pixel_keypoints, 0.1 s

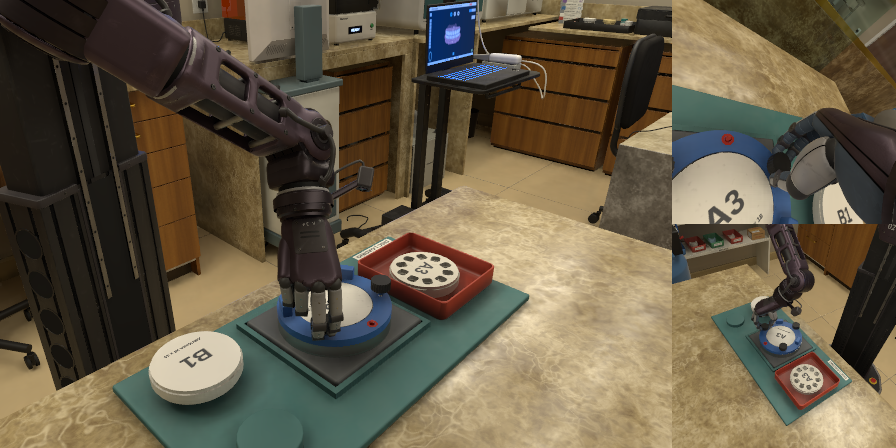R -14 108 593, 0 89 46, 17 45 -88, 15, tips 8 24 104, 20 52 105, 4 53 104, -8 35 48, -18 35 43. Base. Camera 427, 0 -89 -45

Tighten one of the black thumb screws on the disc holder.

R483502496488637486483654508t511534484i497486494m501486494r499501499l500500500 B500500500
